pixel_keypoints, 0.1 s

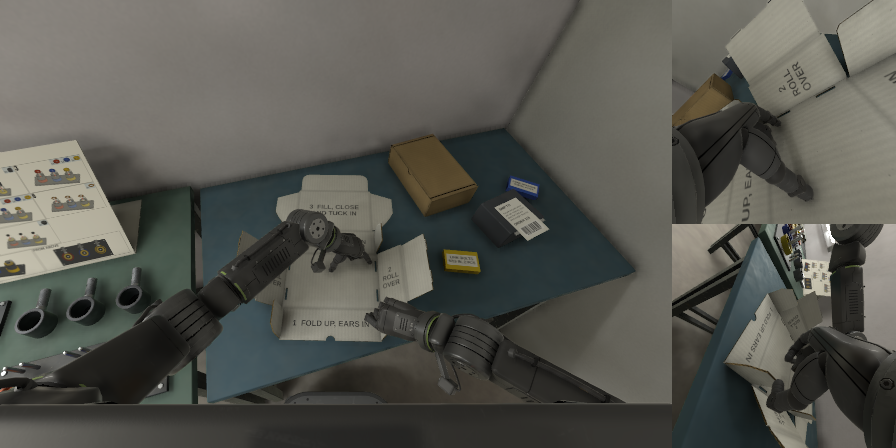R 106 195 618, 0 11 99, -98 -20 2, 18, tips 14 18 91, 14 60 91, 5 36 63, -8 34 55, -18 33 50. L 39 107 766, 1 63 78, -98 18 -13, 63, tips 13 12 103, 13 -90 103, 5 -36 63, -8 -34 55, -18 -33 50. Base. Head 0 56. Camera 704, 0 -56 -83

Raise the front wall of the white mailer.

R560662543556644535542639535t500504499i500496499m500500499r500500500l500500500 L515524514500568512525560511t501496501i501503501m500499499r500500500l500500499 B500500500
